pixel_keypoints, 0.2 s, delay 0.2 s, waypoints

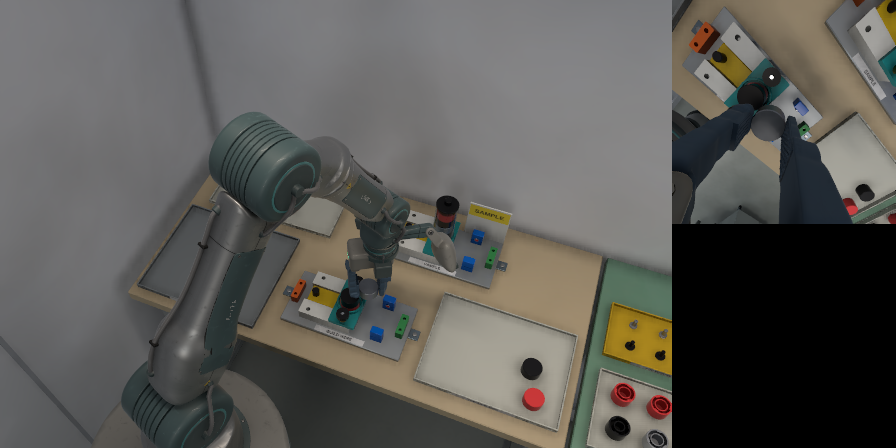R 85 127 1338, 2 61 79, 99 -12 6, 38. Base. Camera 1261, -2 -61 -79

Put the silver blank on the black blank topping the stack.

R523542516511594515534590515 B501501500
